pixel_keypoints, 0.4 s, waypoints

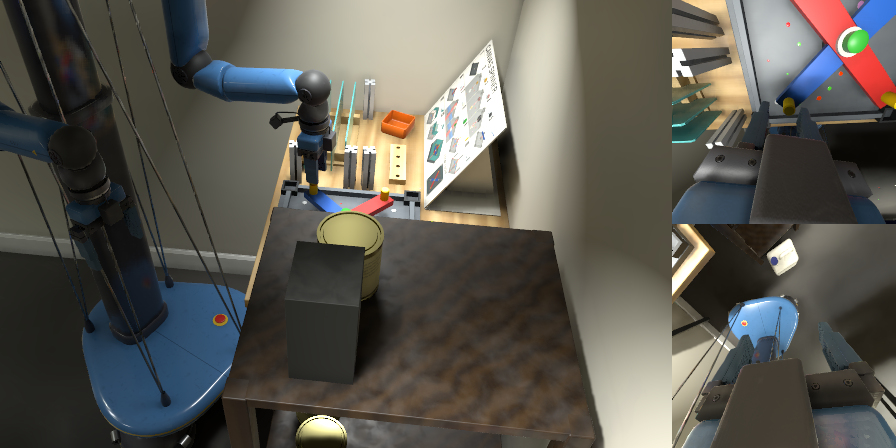R -423 43 1183, 10 78 62, -55 56 -62, 94. L -46 -123 1451, 1 73 68, -35 64 -69, 41. Base. Camera 1043, 2 -73 -69

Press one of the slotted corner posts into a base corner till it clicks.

R259457500 L498312558513384547516361550 B500500500
